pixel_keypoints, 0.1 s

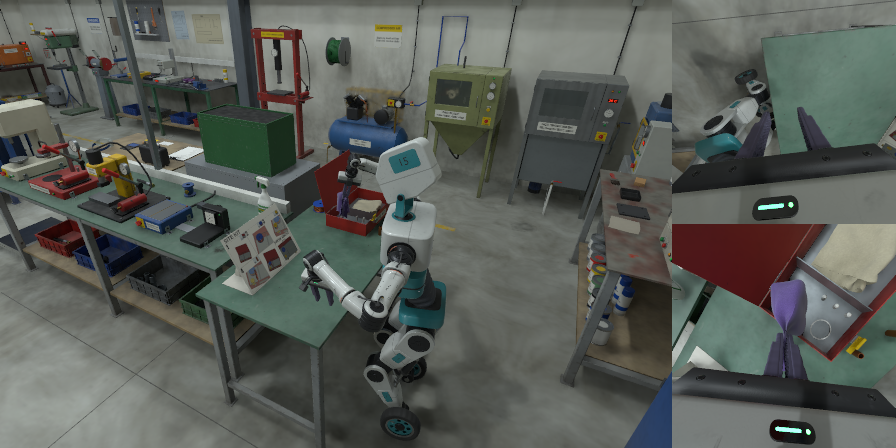R 49 -146 2248, -19 73 66, 98 17 9, 5. L -47 310 1603, 13 69 71, -90 -21 38, 50. Base. Camera 1219, 0 -87 -50

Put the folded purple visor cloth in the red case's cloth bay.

R514431518509455518511455517 L483586500 B500500500
